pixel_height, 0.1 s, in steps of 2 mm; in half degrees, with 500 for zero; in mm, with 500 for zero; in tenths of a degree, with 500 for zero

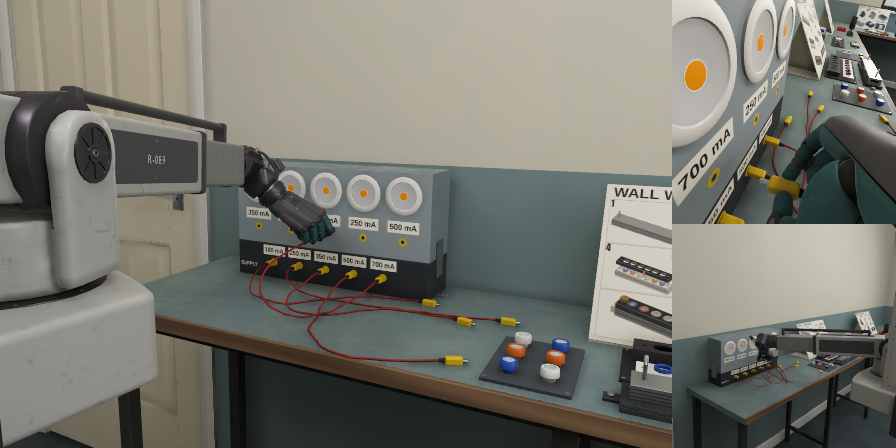R -39 267 1232, 24 87 42, 86 0 -51, 0, tips 16 36 104, 19 58 104, 7 32 70, -8 29 64, -17 31 56. Base. Camera 1205, 0 18 98, 100 -1 0

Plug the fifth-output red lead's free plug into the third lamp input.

R317239468501493500500t502511494i502488492m500500500r500500499l501500501 B500500500
